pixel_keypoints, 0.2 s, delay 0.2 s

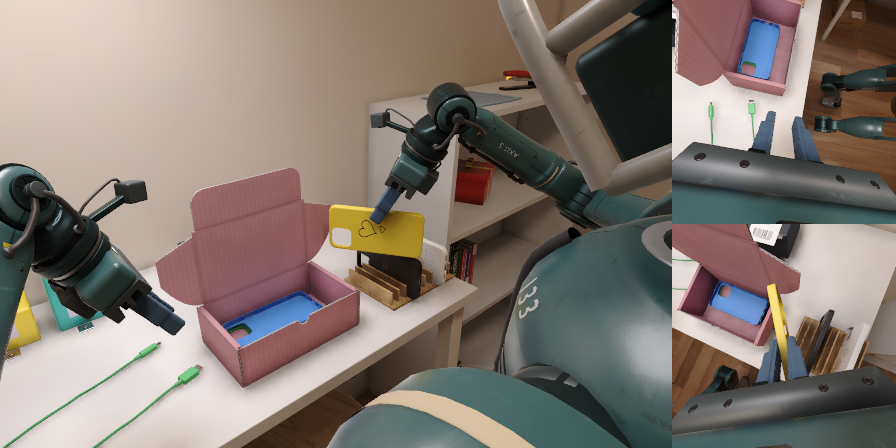R 73 -18 764, -46 73 51, 27 -43 86, 10. L -203 111 535, 44 62 65, 63 30 -71, 24. Base. Camera 485, -2 -91 -42

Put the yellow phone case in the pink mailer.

R540408481505509449500498445 L251553501 B500500500
